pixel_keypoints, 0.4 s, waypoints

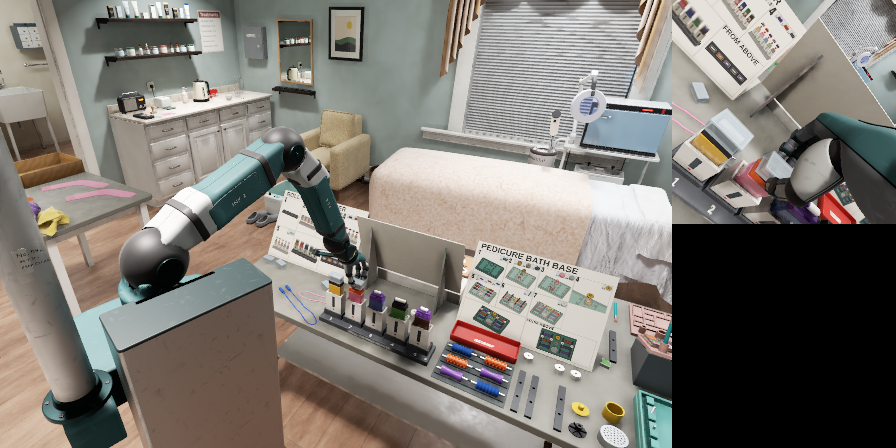R 66 190 1302, 7 91 41, 55 -38 75, 20, tips 15 29 124, 21 64 125, 4 65 125. Base. Camera 958, 1 -89 -46

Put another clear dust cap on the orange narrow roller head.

R517538502517590506521584498t501504499i500497500m500498500 B500500500
